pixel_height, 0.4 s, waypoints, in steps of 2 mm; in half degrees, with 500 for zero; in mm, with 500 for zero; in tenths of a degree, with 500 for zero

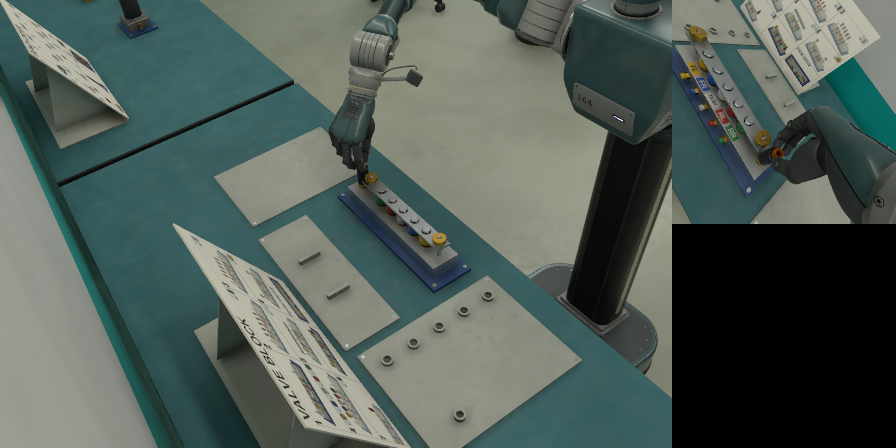R -36 825 986, 0 100 1, -49 0 -87, 8, tips 15 32 124, 24 57 125, 6 54 125, -10 40 64, -21 39 57. Base. Camera 1733, -8 71 70, 99 11 0

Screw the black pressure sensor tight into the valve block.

R360161454500537500492t500507498i499495498m500498499r500500496l500501496 B499499500
